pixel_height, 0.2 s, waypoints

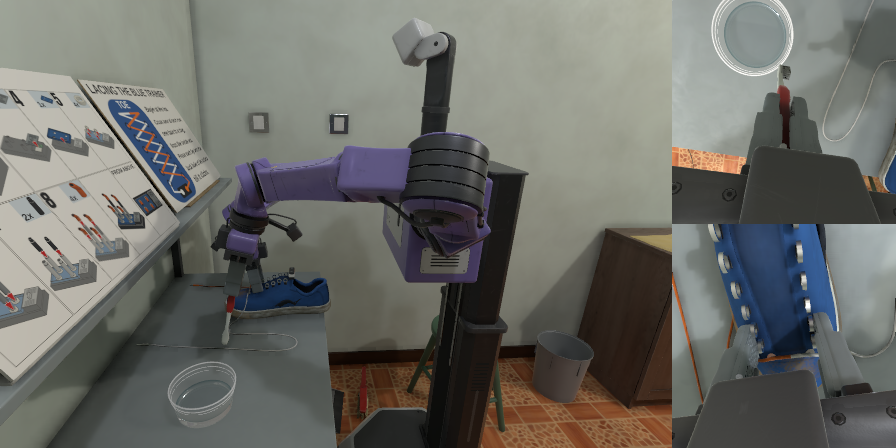R -212 484 913, 17 98 2, 13 0 -99, 47. L -190 332 610, -26 96 -3, -10 0 100, 9. Base. Camera 567, 1 31 95, 100 -2 0

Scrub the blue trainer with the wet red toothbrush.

R257284078500500499490 L263283216498502498491 B500500500
